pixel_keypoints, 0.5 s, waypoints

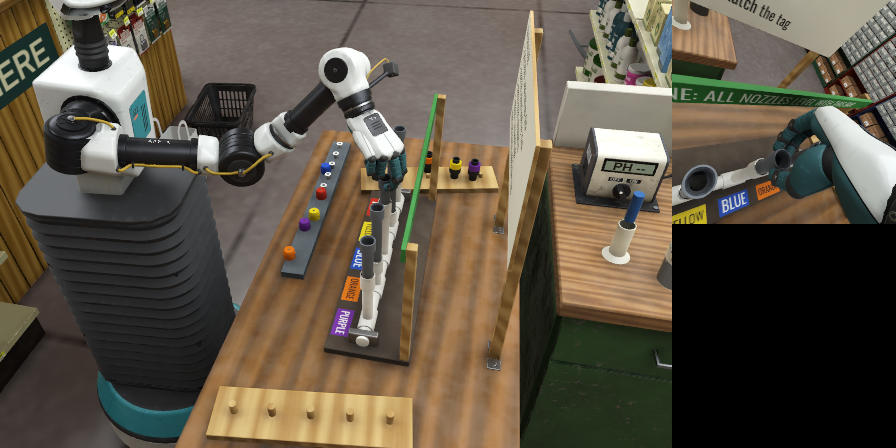R 95 -85 1113, 5 76 65, 60 50 -63, 19, tips 15 28 125, 24 62 125, 7 61 125, -10 43 56, -22 42 51. Base. Camera 906, -3 -76 -65

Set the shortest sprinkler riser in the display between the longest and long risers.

R549367514544442508551448518t504539482i497482493m498479489r500500500l501499501 B500500500
